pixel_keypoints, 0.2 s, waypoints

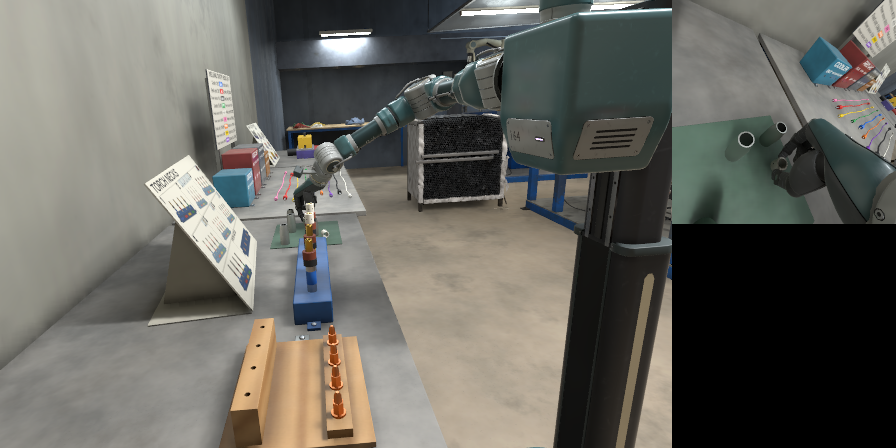R -97 -19 1306, 4 96 28, -69 -18 70, 7, tips 15 30 124, 16 60 126, 6 44 71, -10 40 63, -21 39 56. Base. Camera 1180, -5 -96 -29

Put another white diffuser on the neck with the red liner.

R466417491470474494466473489t500507498i501493498m500500497r500500499l500501498 B500500500
